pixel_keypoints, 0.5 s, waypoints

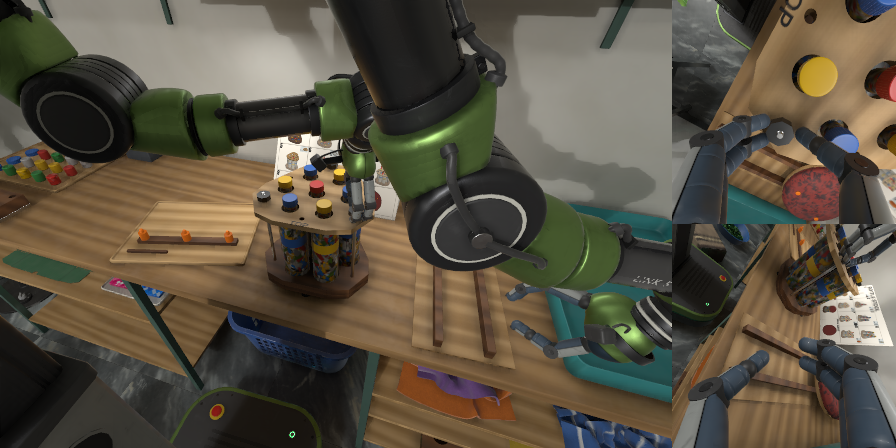R 301 142 497, -62 4 78, -3 -100 3, 32, tips 0 -25 145, 12 24 147, -12 24 147. L 39 -32 609, 1 77 64, -23 -62 75, 27, tips 0 21 143, 12 -24 146, -12 -23 145. Base. Camera 604, 0 -77 -64

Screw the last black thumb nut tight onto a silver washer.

R781653501683649501682606500t500500500i500500500m500500500 L522393498518468490519481510t500488497i500512497m500511498 B500500500
